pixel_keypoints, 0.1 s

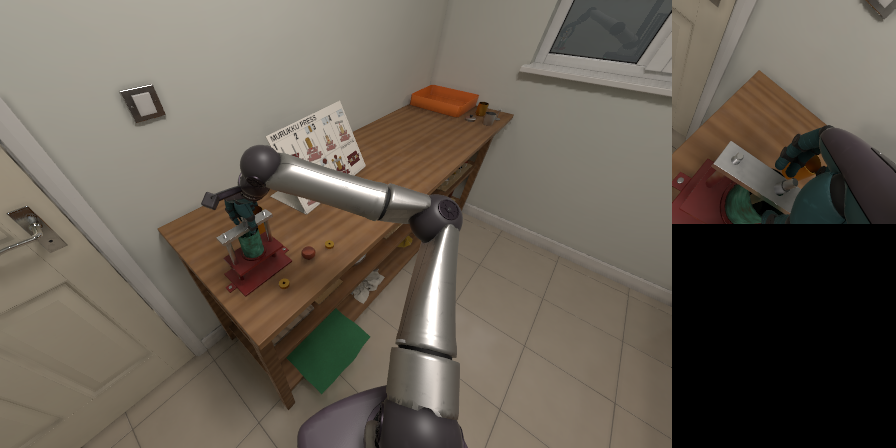R -232 0 679, 0 73 68, -74 -46 49, 43, tips 15 18 124, 24 76 125, 6 76 125, -10 40 66, -21 39 59. Base. Camera 649, 0 -73 -68

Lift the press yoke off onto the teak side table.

R397441500416506503403492497t500504500i500496500m500495500r500501500l500499500 B500500500
